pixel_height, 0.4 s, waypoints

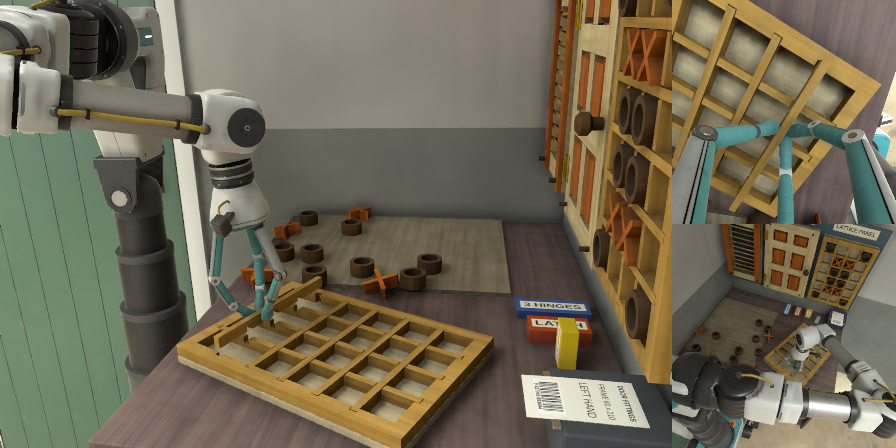R -132 404 794, 8 100 2, -80 6 59, 5, tips 0 -12 199, 5 5 198, -5 5 198. Base. Camera 458, -1 32 95, 100 4 0

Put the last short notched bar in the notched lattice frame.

R258318043499500501495t500511497i491493496m509493496 B500500500
